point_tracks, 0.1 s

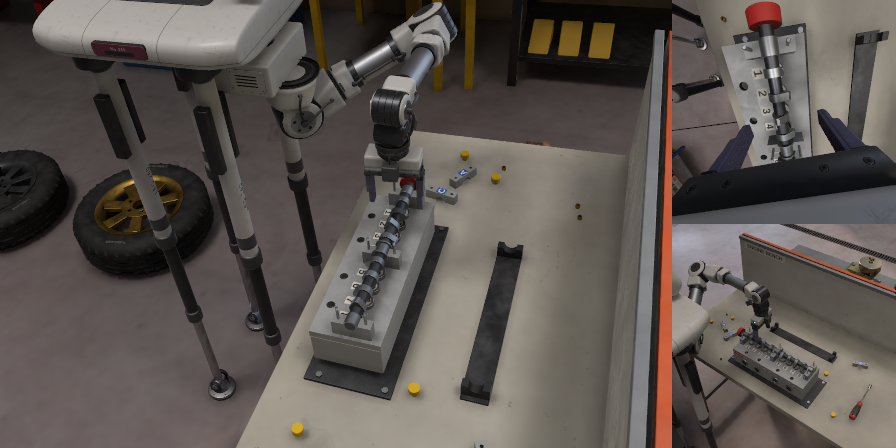R 126 -56 1448, 11 73 68, 96 10 -26, 90. Base. Camera 1997, -11 -73 -68
0: (392.1, 150.6, 1.367)
1: (369.7, 193.9, 1.463)
2: (421.1, 198.5, 1.434)
base: (0.000, 0.000, 0.000)

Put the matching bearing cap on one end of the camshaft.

0: (405.2, 134.9, 1.395)
1: (378.9, 180.2, 1.487)
2: (435.6, 180.7, 1.467)
